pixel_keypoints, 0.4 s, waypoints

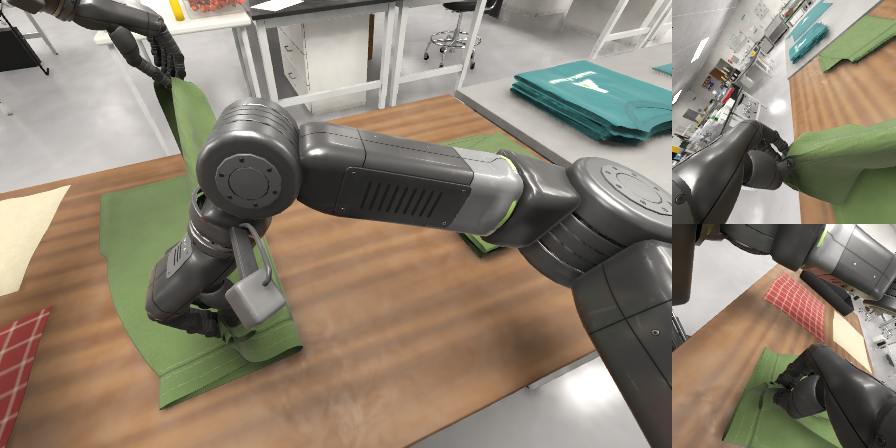R -136 117 342, 10 65 75, -95 28 -12, 2, tips 13 34 125, 22 50 126, 4 51 127, -13 48 122, -28 49 110. L -288 -247 497, 6 52 85, -79 55 -27, 0, tips 21 -45 122, 22 -62 125, 3 -49 126, -12 -49 122, -28 -51 110. Base. Head 9 36. Camera 420, -3 -67 -75

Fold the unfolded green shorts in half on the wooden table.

R329566506390644502376651503t507543476i496476488m501485492r501499500l500500500 L279163502323290501335283501t500468480i498520492m502513493r500499500l500498500 B500500500 E500500
